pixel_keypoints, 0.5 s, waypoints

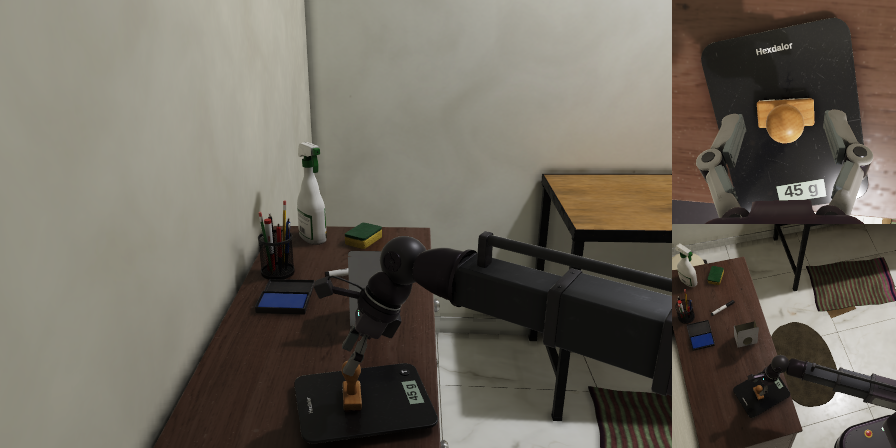R 19 218 1008, -43 83 35, -1 -39 92, 56. Camera 691, -4 -92 -38

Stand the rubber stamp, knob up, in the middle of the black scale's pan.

R543560477511673477509633479
